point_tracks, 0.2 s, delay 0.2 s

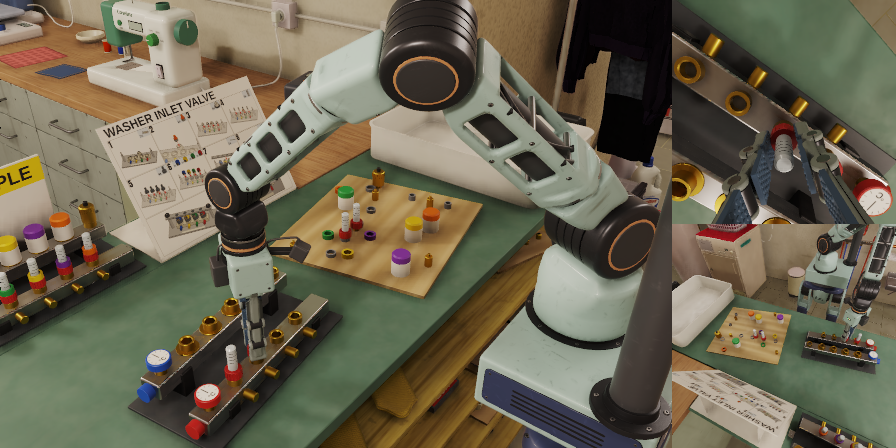R -129 185 1015, 2 86 52, 34 48 -81, 24. Base. Camera 765, -1 -85 -52
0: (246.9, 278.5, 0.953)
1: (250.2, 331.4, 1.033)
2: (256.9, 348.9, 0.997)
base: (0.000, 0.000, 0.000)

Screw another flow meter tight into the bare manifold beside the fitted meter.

0: (247.0, 278.4, 0.953)
1: (255.4, 335.7, 1.023)
2: (251.7, 344.2, 1.006)
